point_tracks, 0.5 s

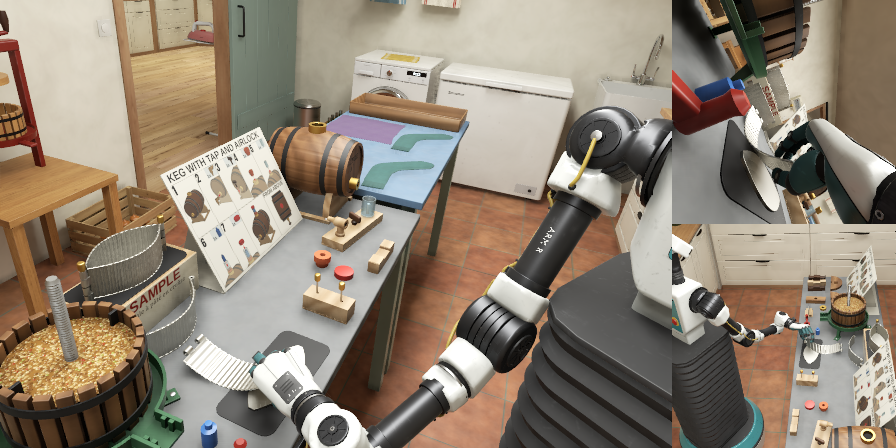R -114 266 823, -20 18 96, -67 -74 0, 13, tips 15 32 124, 23 60 126, 7 60 126, -10 40 66, -21 39 60. Base. Camera 683, 8 -88 -48
0: (274.6, 386.3, 0.707)
1: (275.7, 382.5, 0.823)
2: (263.0, 368.5, 0.823)
3: (0.015, 0.032, 0.124)
4: (0.023, 0.060, 0.126)
5: (0.007, 0.060, 0.126)
6: (-0.010, 0.040, 0.066)
7: (-0.021, 0.039, 0.060)
base: (0.000, 0.000, 0.000)

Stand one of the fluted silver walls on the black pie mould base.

0: (274.6, 386.3, 0.707)
1: (273.3, 379.7, 0.823)
2: (265.5, 371.3, 0.823)
3: (0.015, 0.041, 0.124)
4: (0.024, 0.051, 0.126)
5: (0.007, 0.051, 0.126)
6: (-0.010, 0.041, 0.065)
7: (-0.021, 0.040, 0.059)
